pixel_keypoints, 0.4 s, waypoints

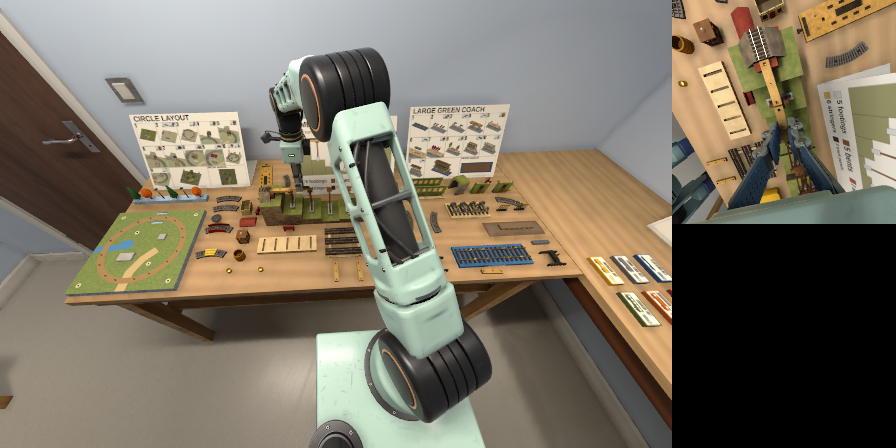R -129 -139 786, -1 61 79, -4 -79 61, 13. Base. Camera 698, 0 -61 -79

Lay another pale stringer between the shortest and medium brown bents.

R458399507462444511463439502 B500500500
